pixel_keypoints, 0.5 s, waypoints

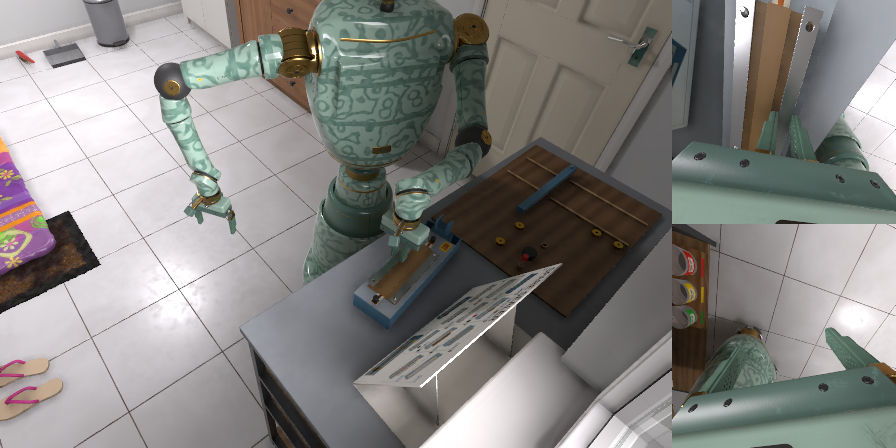R -390 3 1500, -3 68 73, -94 -27 21, 110. L 163 77 1182, -4 69 72, -76 -49 42, 17. Base. Camera 1798, 3 -68 -73

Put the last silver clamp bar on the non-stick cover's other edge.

R375460500 L568500508558545505564551511 B500500500
